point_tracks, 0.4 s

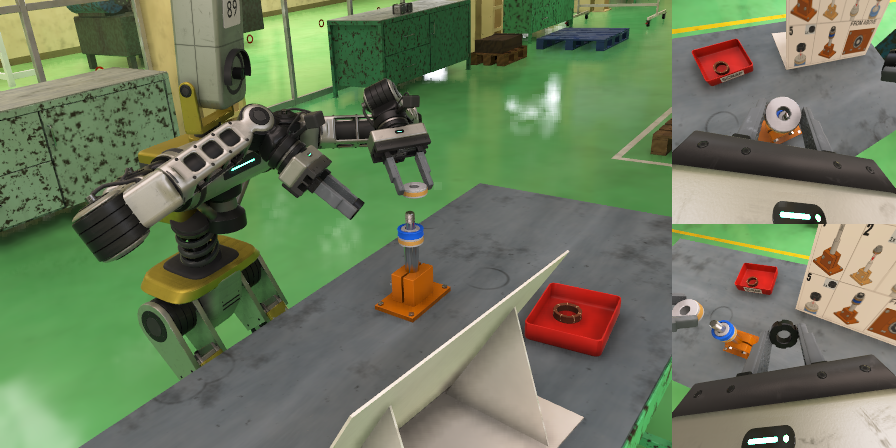R 25 -30 1042, 78 63 2, -22 29 -93, 37. L 148 -74 1180, 27 88 -40, -96 19 -22, 47. Base. Camera 663, -9 -91 -40
0: (294.1, 159.7, 1.040)
1: (353.1, 200.6, 1.068)
2: (346.4, 209.7, 1.015)
10: (393.9, 132.0, 1.228)
11: (396.6, 187.1, 1.173)
12: (429.5, 180.9, 1.188)
base: (0.000, 0.000, 0.000)

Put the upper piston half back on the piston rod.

0: (294.0, 159.9, 1.040)
1: (352.5, 201.5, 1.064)
2: (346.9, 209.0, 1.020)
10: (389.7, 144.3, 1.220)
11: (393.4, 199.9, 1.166)
12: (421.9, 194.7, 1.178)
